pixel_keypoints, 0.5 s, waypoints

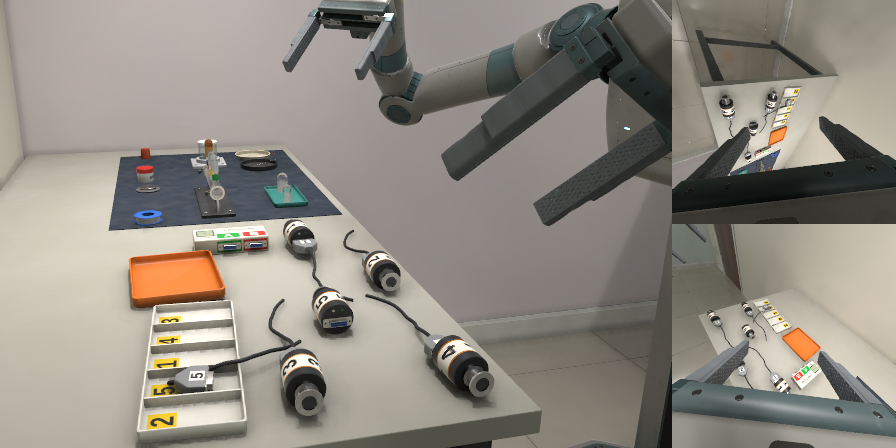R -19 -266 1160, -41 79 -46, -88 -19 44, 128. L 144 -32 571, -67 54 51, -71 -25 -66, 128. Camera 421, 1 -95 -30

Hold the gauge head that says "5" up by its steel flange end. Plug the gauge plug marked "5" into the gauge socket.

R512215485520295495456284477 L746331530581425569678508502
